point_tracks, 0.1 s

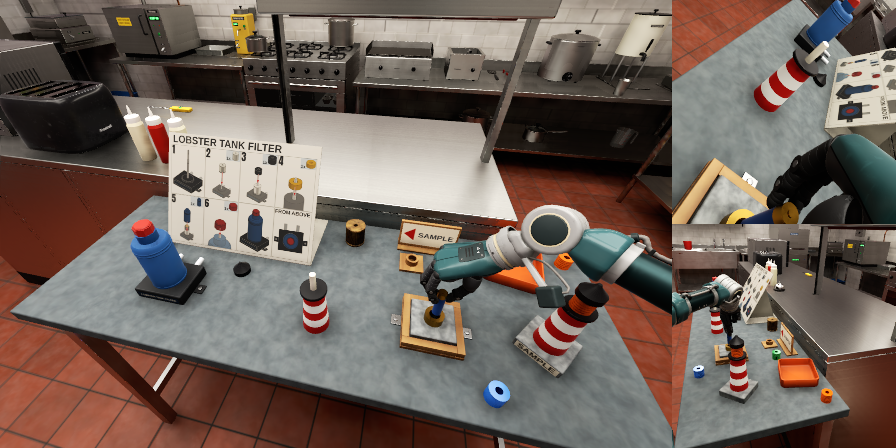R 205 139 565, -1 71 71, -97 -17 15, 10, tips 14 36 124, 23 61 125, 5 59 124, -10 42 56, -22 42 51. Base. Camera 1397, 0 -77 -64
0: (462.3, 256.0, 0.480)
1: (450.2, 297.0, 0.563)
2: (434.4, 293.8, 0.567)
3: (0.014, 0.036, 0.124)
4: (0.023, 0.061, 0.125)
5: (0.005, 0.059, 0.124)
6: (-0.010, 0.042, 0.056)
7: (-0.022, 0.042, 0.051)
base: (0.000, 0.000, 0.000)

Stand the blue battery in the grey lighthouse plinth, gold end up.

0: (460.3, 259.8, 0.486)
1: (446.1, 299.3, 0.569)
2: (435.5, 297.2, 0.572)
3: (0.017, 0.049, 0.119)
4: (0.022, 0.052, 0.122)
5: (0.006, 0.055, 0.122)
6: (-0.010, 0.043, 0.056)
